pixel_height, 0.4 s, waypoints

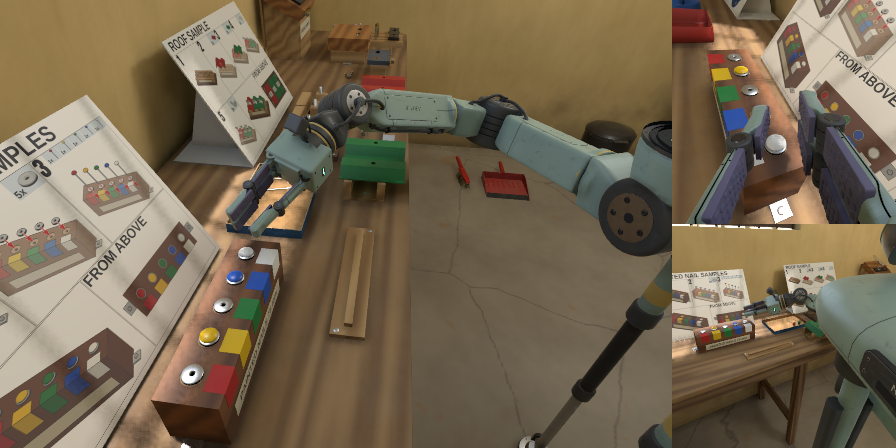R -116 345 445, -54 33 -78, -84 -15 52, 24. Base. Camera 479, 1 62 78, 100 -1 0

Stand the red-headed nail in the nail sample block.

R261199133535459516500 B500500500
